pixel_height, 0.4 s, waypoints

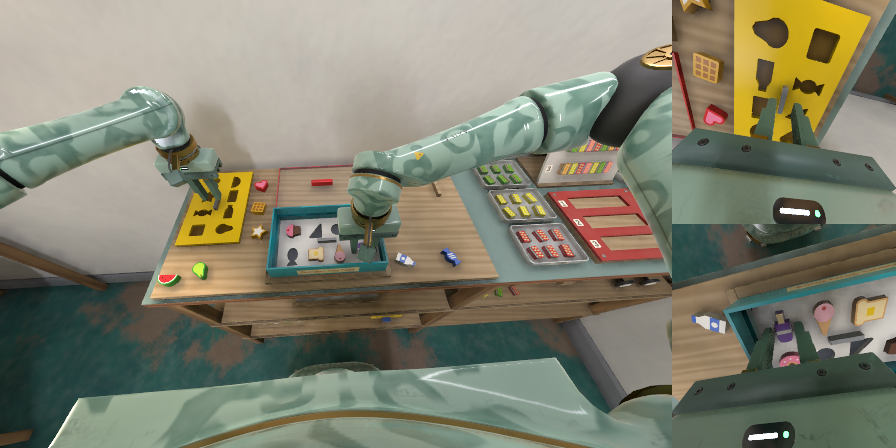R 60 446 239, 0 100 0, -100 0 -7, 29. L -314 424 376, 0 100 0, -100 0 -7, 22. Base. Camera 488, 0 83 56, 100 0 0

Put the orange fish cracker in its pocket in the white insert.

R362244050500500500505 L210193065500500500500 B500500500
